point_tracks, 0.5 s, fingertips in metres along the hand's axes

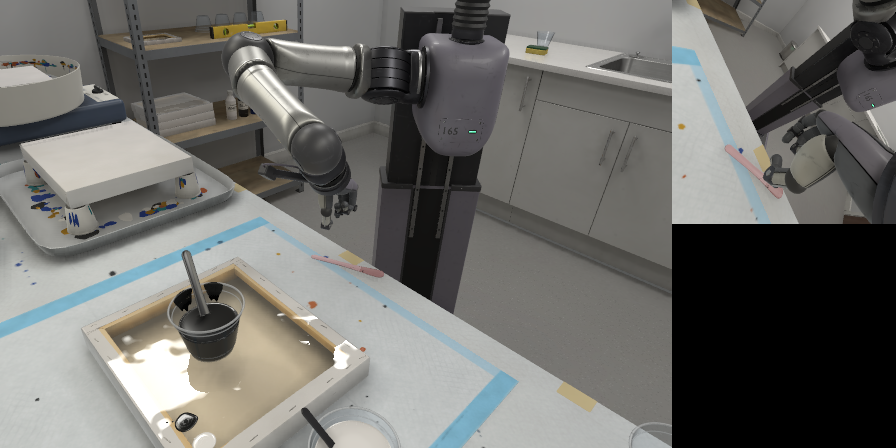R -3 -2 813, -3 85 53, 41 -47 78, 11, tips 14 22 91, 14 56 92, 6 36 62, -9 34 55. Camera 505, 3 -85 -52
0: (335.0, 158.4, 0.749)
1: (329.5, 226.1, 0.800)
2: (336.8, 217.7, 0.825)
3 thumb: (0.014, 0.022, 0.091)
4 index: (0.014, 0.056, 0.092)
5 middle: (0.006, 0.036, 0.062)
6 ring: (-0.009, 0.034, 0.055)

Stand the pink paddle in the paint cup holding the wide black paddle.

0: (333.8, 172.9, 0.765)
1: (328.6, 238.7, 0.815)
2: (335.2, 230.0, 0.840)
3 thumb: (0.014, 0.023, 0.091)
5 middle: (0.006, 0.037, 0.062)
6 ring: (-0.009, 0.034, 0.056)
